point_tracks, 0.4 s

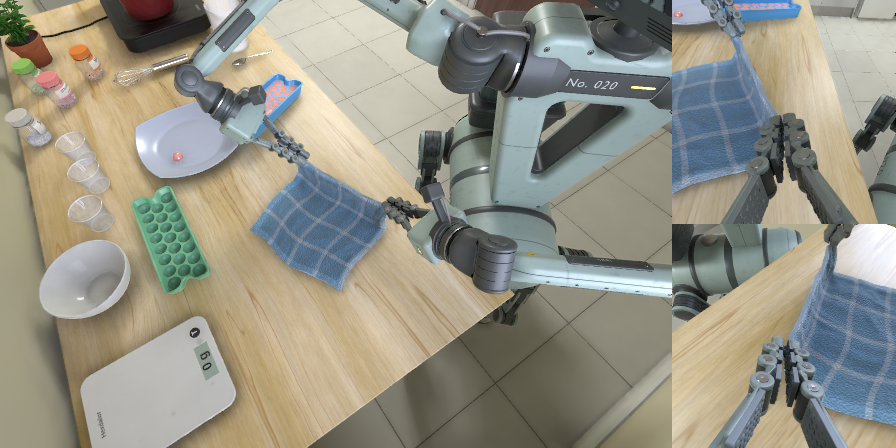R -79 -145 720, 75 44 49, -35 90 -27, 4. L 109 -33 650, -40 -35 85, 76 -65 9, 1. Camera 1378, -2 -51 -86
0: (249.0, 121.9, 0.661)
1: (300.3, 150.5, 0.723)
2: (296.1, 159.8, 0.716)
10: (431.7, 228.4, 0.549)
11: (395.7, 202.3, 0.651)
12: (387.4, 209.4, 0.649)

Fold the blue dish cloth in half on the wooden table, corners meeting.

0: (231.4, 118.1, 0.624)
1: (287.1, 152.0, 0.676)
2: (279.9, 162.6, 0.675)
10: (430.3, 233.9, 0.509)
11: (385.3, 207.0, 0.607)
12: (379.2, 216.3, 0.607)
